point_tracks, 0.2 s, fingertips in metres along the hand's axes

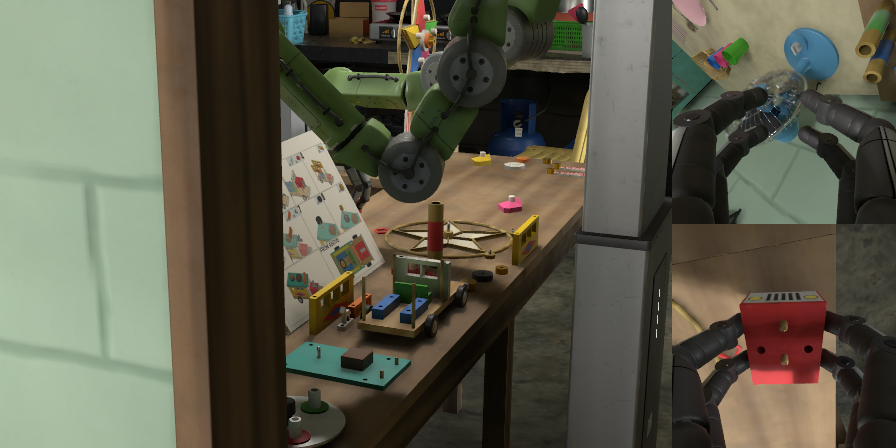R 11 -45 2406, 0 96 27, -85 -14 51, 54, tips 18 -35 146, 18 35 146, -18 35 146, -18 -34 146. L -299 -113 1720, -70 66 28, 40 68 -61, 27, tips 18 21 146, 18 -22 147, -18 -22 147, -18 21 147. Base. Camera 677, -1 -96 -27
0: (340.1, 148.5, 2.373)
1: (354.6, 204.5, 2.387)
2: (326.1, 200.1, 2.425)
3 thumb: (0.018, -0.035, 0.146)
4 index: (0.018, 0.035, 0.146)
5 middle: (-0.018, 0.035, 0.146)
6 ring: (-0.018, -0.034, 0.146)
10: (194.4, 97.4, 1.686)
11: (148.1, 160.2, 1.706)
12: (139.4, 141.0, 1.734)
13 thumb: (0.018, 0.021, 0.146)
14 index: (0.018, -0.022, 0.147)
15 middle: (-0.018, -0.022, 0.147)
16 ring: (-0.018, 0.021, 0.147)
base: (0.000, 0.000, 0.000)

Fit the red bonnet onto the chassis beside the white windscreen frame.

0: (342.0, 143.6, 2.362)
1: (353.6, 199.3, 2.382)
2: (329.7, 195.9, 2.409)
3 thumb: (0.018, -0.009, 0.139)
4 index: (0.018, -0.002, 0.134)
5 middle: (-0.018, -0.002, 0.134)
6 ring: (-0.018, 0.003, 0.133)
10: (194.4, 97.5, 1.686)
11: (148.1, 160.1, 1.706)
12: (139.4, 141.1, 1.734)
14 index: (0.018, -0.021, 0.147)
15 middle: (-0.018, -0.021, 0.147)
16 ring: (-0.018, 0.022, 0.147)
